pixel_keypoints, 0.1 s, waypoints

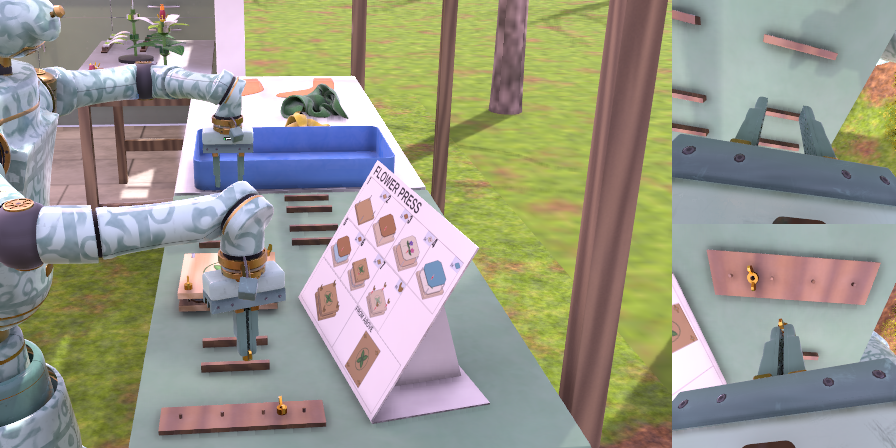R -133 180 1278, 0 93 36, -92 14 -37, 3. L -243 -98 1959, -2 93 37, -99 2 -11, 39. Base. Camera 735, 2 -93 -37

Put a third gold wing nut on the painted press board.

R390521581398621581389627578 L392358500 B500500500
